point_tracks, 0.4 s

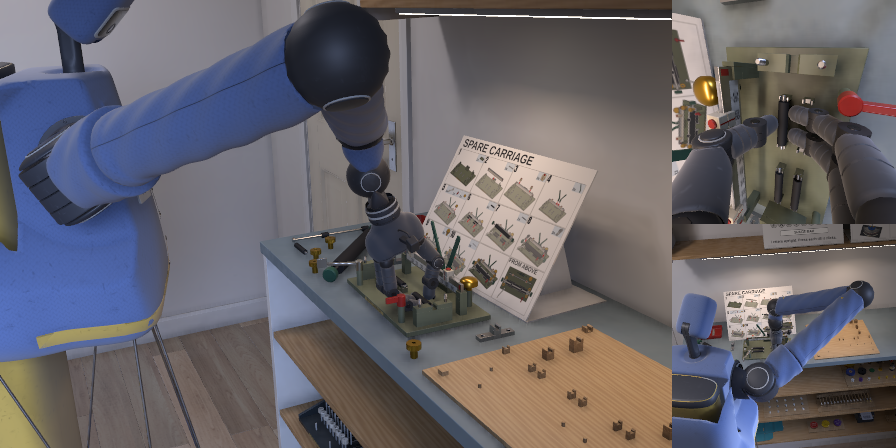R 157 134 1407, 38 83 40, -86 48 -19, 12, tips 0 -19 177, 15 15 178, -15 16 178. Base. Camera 597, -5 -95 -30
0: (395.9, 241.9, 1.358)
1: (425.1, 289.8, 1.410)
2: (411.0, 298.3, 1.404)
3: (0.000, -0.019, 0.177)
4: (0.015, 0.015, 0.178)
5: (-0.015, 0.016, 0.178)
base: (0.000, 0.000, 0.000)

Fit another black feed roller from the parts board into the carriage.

0: (395.1, 239.8, 1.357)
1: (424.9, 287.5, 1.409)
2: (409.8, 296.5, 1.402)
3: (0.000, -0.018, 0.177)
4: (0.015, 0.017, 0.179)
5: (-0.015, 0.017, 0.178)
